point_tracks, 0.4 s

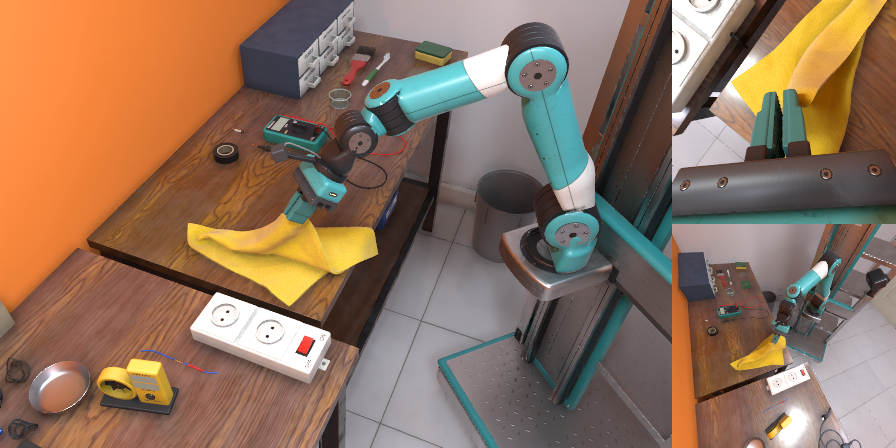R -74 -19 1090, -57 73 37, -40 -64 66, 4. Camera 1632, -1 -72 -70
0: (332.3, 163.1, 1.046)
1: (297.7, 216.9, 1.082)
2: (293.1, 208.8, 1.098)

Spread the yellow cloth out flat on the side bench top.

0: (337.3, 138.4, 1.116)
1: (305.3, 190.4, 1.151)
2: (301.1, 184.4, 1.164)
